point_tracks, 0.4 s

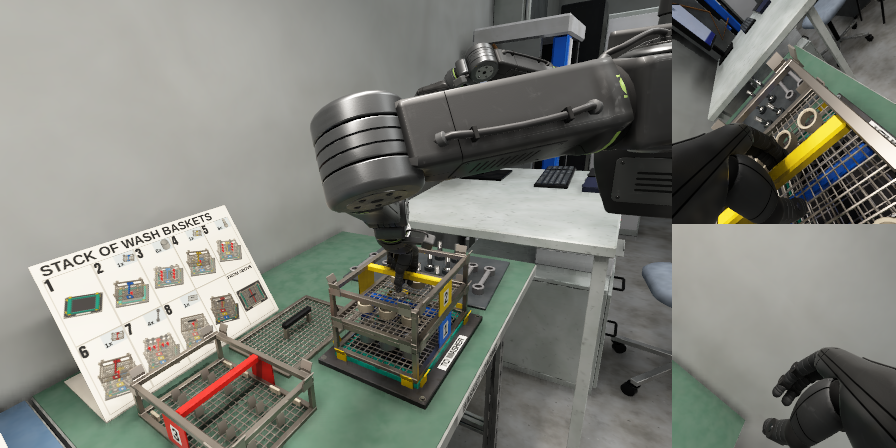R 231 -289 1052, -23 83 51, -77 -47 42, 21, tips 13 23 104, 20 57 106, 5 56 105, -8 34 56, -18 33 50. L 135 119 772, -6 95 30, -51 23 -83, 27, tips 12 -19 105, 20 -60 105, 5 -58 105, -8 -33 54, -18 -34 48. Base. Camera 502, -8 -95 -31
0: (434.8, 73.1, 0.991)
1: (425.6, 120.6, 1.043)
2: (412.6, 115.3, 1.060)
3: (0.013, 0.023, 0.104)
4: (0.020, 0.057, 0.106)
5: (0.005, 0.056, 0.105)
6: (-0.008, 0.034, 0.056)
7: (-0.018, 0.033, 0.050)
10: (409.0, 225.7, 0.736)
11: (397.6, 286.3, 0.753)
12: (406.0, 277.9, 0.792)
13: (0.012, -0.019, 0.105)
14: (0.020, -0.060, 0.105)
15: (0.005, -0.058, 0.105)
16: (-0.008, -0.033, 0.054)
17: (-0.018, -0.034, 0.048)
base: (0.000, 0.000, 0.000)

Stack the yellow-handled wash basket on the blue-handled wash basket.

0: (436.2, 87.7, 0.990)
1: (427.5, 134.9, 1.039)
2: (413.2, 129.8, 1.052)
3: (0.013, 0.022, 0.105)
10: (407.6, 200.5, 0.721)
11: (396.6, 263.0, 0.737)
12: (405.0, 255.9, 0.775)
13: (0.013, -0.020, 0.105)
16: (-0.008, -0.034, 0.058)
17: (-0.017, -0.033, 0.050)
base: (0.000, 0.000, -0.001)
